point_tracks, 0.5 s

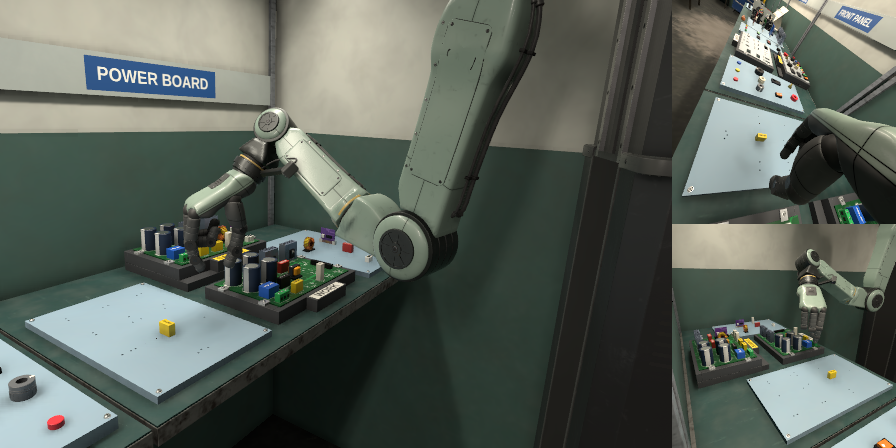R -219 66 796, -5 97 23, -89 6 -45, 18, tips 19 30 148, 20 81 150, 8 52 90, -13 48 80. Camera 370, 4 -97 -24
0: (212.2, 193.7, 0.768)
1: (223.8, 258.4, 0.804)
2: (202.7, 260.5, 0.787)
3: (0.019, 0.030, 0.148)
4: (0.020, 0.081, 0.150)
5: (0.008, 0.052, 0.090)
6: (-0.013, 0.048, 0.080)

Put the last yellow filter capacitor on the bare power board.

0: (164.5, 225.1, 0.701)
1: (173.5, 293.9, 0.736)
2: (161.9, 297.0, 0.722)
3: (0.022, 0.061, 0.139)
4: (0.025, 0.053, 0.141)
5: (0.008, 0.052, 0.086)
6: (-0.013, 0.049, 0.076)
